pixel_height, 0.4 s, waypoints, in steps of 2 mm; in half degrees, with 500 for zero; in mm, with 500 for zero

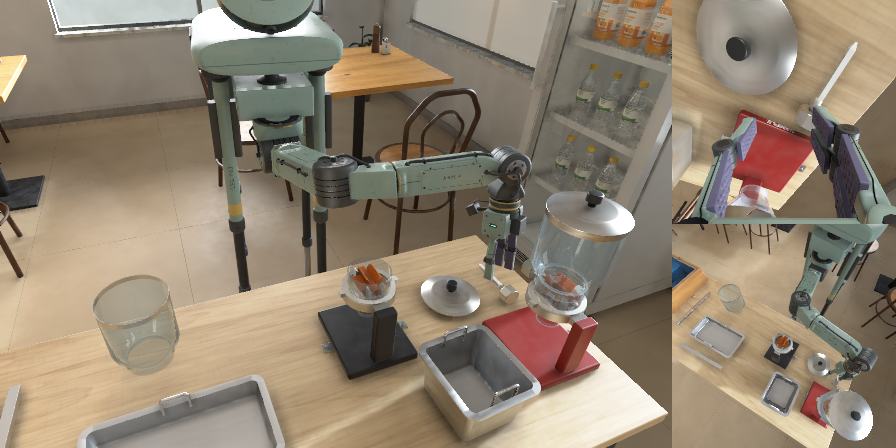R 380 686 822, 6 98 -16, 71 8 70, 60. Camera 1554, 1 57 82, 100 -1 0

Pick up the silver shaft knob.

R509273416508548495500
